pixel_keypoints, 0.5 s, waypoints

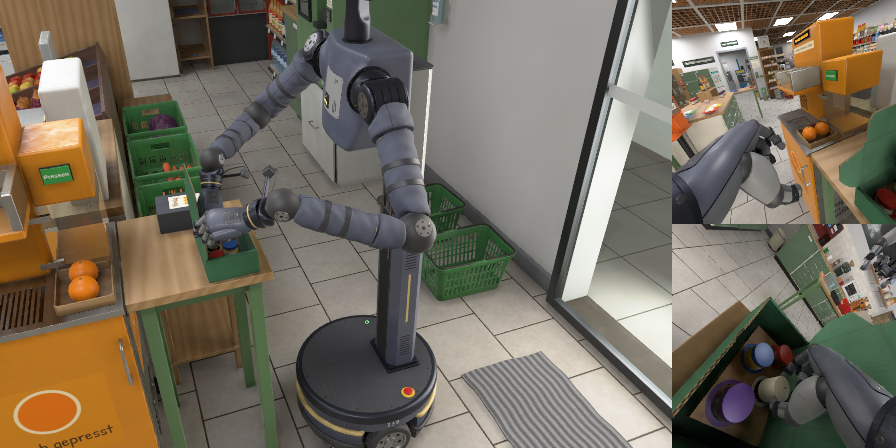R -365 33 1712, -24 86 45, 30 51 -80, 19, tips 15 23 124, 16 68 126, 7 45 62, -10 43 56, -22 42 51. L -289 27 1363, -41 48 78, 91 13 40, 37, tips 15 -11 125, 15 -83 125, 6 -44 75, -10 -40 67, -22 -39 60. Base. Camera 1017, -1 -84 -54

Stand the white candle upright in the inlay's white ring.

R383473506376522502378529509t501516496i502484496m500499501r500499500l500500500 L390478500388518499366514501t500500500i500500500m500500500r500500499l501499499 B500500500
